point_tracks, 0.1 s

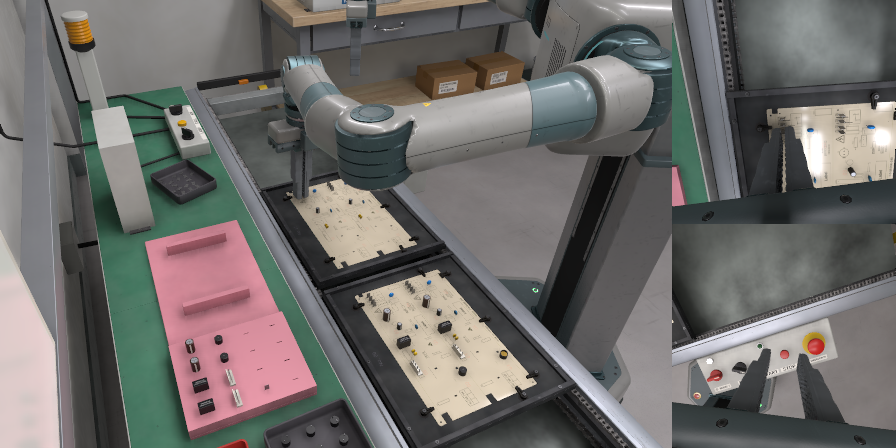R 47 -394 1332, -1 79 62, 4 -61 79, 36. L -76 -71 1148, -5 80 60, 87 -26 42, 5. Base. Camera 662, 1 -79 -62
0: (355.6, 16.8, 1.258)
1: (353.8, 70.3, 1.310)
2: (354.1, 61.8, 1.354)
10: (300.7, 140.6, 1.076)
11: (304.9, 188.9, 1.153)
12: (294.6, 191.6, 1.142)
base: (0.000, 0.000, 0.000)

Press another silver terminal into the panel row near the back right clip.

0: (355.6, 16.8, 1.259)
1: (353.8, 70.3, 1.310)
2: (354.1, 61.8, 1.354)
10: (300.9, 142.7, 1.080)
11: (304.1, 191.0, 1.156)
12: (295.8, 193.1, 1.147)
